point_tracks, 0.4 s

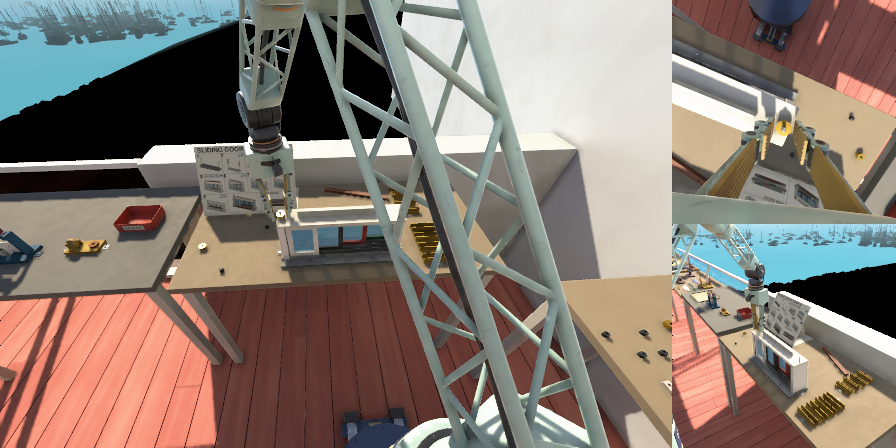R -190 -42 866, 0 72 69, -94 23 -24, 39. Base. Camera 783, 0 -72 -69
0: (272.9, 180.9, 0.783)
1: (287.4, 208.7, 0.873)
2: (270.1, 212.5, 0.859)
base: (0.000, 0.000, 0.000)

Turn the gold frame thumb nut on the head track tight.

0: (272.9, 180.9, 0.783)
1: (281.8, 209.9, 0.868)
2: (275.9, 211.2, 0.863)
